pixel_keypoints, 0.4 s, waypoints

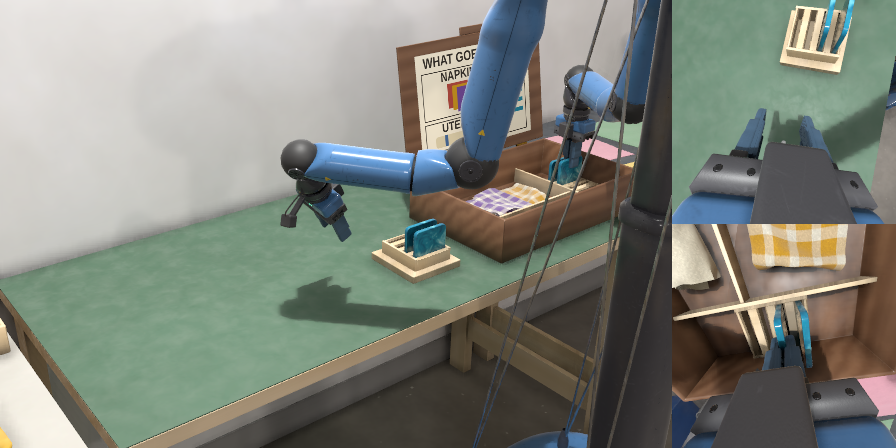R 625 -166 2190, 1 91 42, -59 -33 73, 8. L -1 5 1725, 29 57 77, 62 50 -61, 50. Base. Camera 1678, -1 -91 -42

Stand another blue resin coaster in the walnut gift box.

R737347502734412503729410501 L481451500 B500500500
